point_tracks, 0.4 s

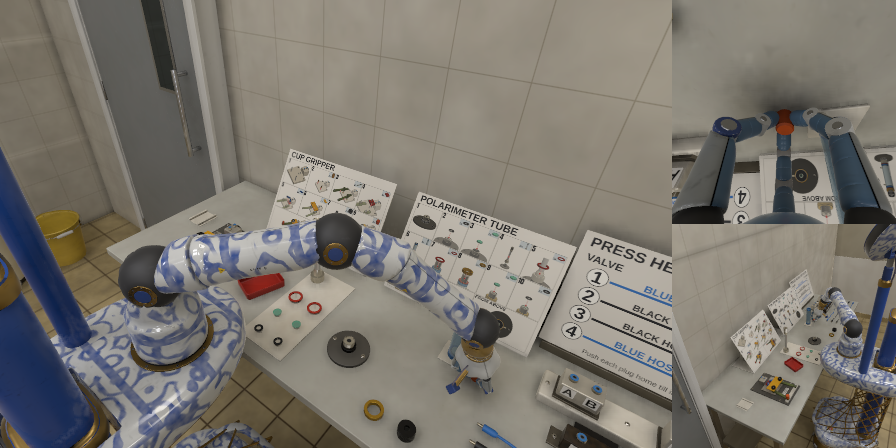R 332 355 928, 25 63 74, -24 -70 68, 15, tips 0 -15 145, 14 8 145, -13 8 145. Base. Camera 1631, 2 -82 -57
0: (476.6, 353.7, 0.839)
1: (479.3, 380.4, 0.916)
2: (472.2, 366.2, 0.940)
3: (0.000, -0.015, 0.145)
4: (0.014, 0.008, 0.145)
5: (-0.013, 0.008, 0.145)
base: (0.000, 0.000, 0.000)

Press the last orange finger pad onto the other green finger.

0: (476.3, 352.4, 0.836)
1: (477.9, 376.3, 0.918)
2: (473.8, 368.2, 0.931)
3: (0.000, 0.005, 0.134)
4: (-0.011, -0.007, 0.127)
5: (0.011, -0.006, 0.128)
